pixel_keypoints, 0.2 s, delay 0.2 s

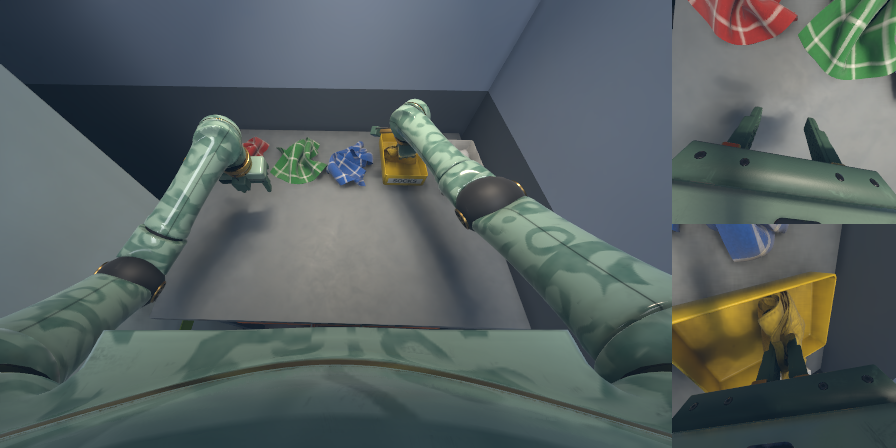R 222 -250 740, 22 -1 98, -9 -100 1, 11. L -222 -102 623, -1 26 96, 100 -3 2, 60. Base. Head 0 60. Camera 1384, 0 -50 -87

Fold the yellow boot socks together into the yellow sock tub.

R569375508566402506565392507 L402411500 B500500500
